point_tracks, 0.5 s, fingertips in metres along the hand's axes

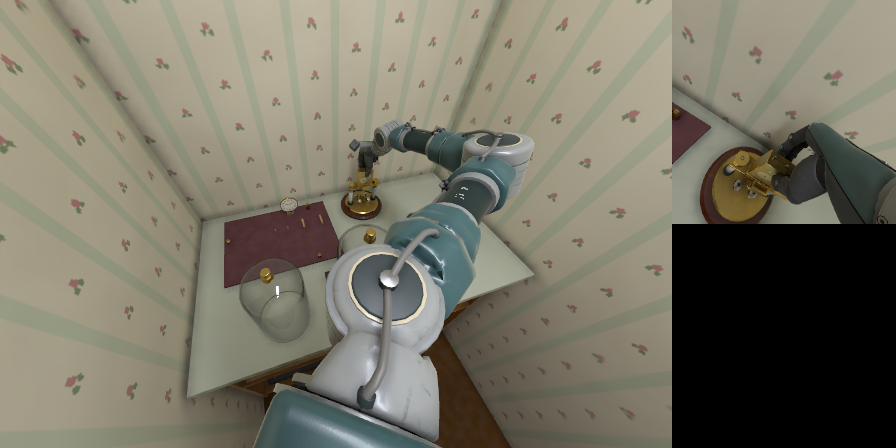R 112 -201 855, 0 65 76, -28 -73 63, 18, tips 15 30 124, 23 63 125, 6 63 125, -10 42 56, -22 42 51. Base. Head -73 49. Camera 698, 0 -66 -75
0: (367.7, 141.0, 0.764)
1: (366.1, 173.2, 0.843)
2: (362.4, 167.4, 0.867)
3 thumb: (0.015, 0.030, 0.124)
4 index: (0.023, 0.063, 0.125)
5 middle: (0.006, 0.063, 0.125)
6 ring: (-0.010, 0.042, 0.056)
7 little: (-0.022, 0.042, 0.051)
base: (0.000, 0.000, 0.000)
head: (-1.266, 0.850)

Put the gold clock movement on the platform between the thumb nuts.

0: (367.6, 141.6, 0.765)
1: (365.3, 172.5, 0.849)
2: (363.1, 169.0, 0.864)
3 thumb: (0.018, 0.057, 0.114)
4 index: (0.022, 0.051, 0.121)
5 middle: (0.006, 0.049, 0.119)
6 ring: (-0.010, 0.042, 0.057)
7 little: (-0.021, 0.042, 0.051)
